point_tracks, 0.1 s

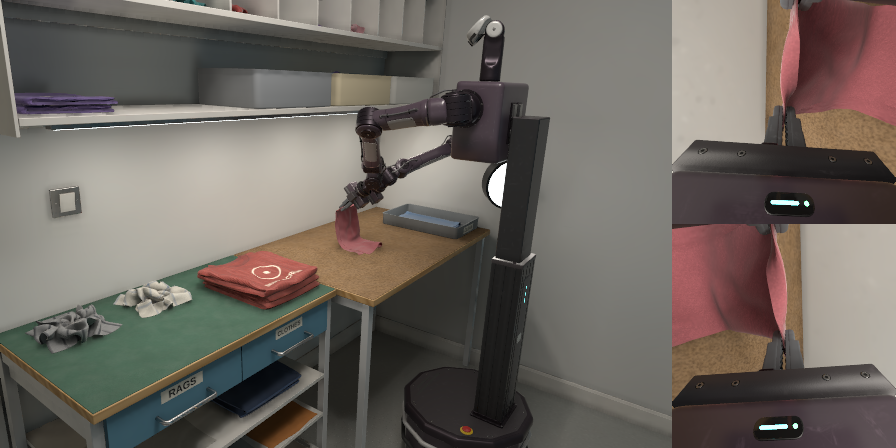R 100 -95 2266, -60 52 60, -53 -83 19, 3. L 30 -72 2175, -60 53 60, 53 83 -19, 4. Base. Camera 1517, 3 -96 -28
0: (374.0, 187.1, 2.193)
1: (358.3, 204.2, 2.263)
2: (355.6, 200.0, 2.268)
10: (359.3, 191.0, 2.103)
11: (343.4, 208.7, 2.173)
12: (340.5, 204.3, 2.177)
base: (0.000, 0.000, 0.000)

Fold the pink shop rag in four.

0: (371.2, 189.5, 2.205)
1: (355.9, 206.7, 2.275)
2: (353.2, 202.9, 2.279)
10: (356.2, 193.5, 2.115)
11: (340.8, 211.2, 2.184)
12: (338.2, 207.4, 2.189)
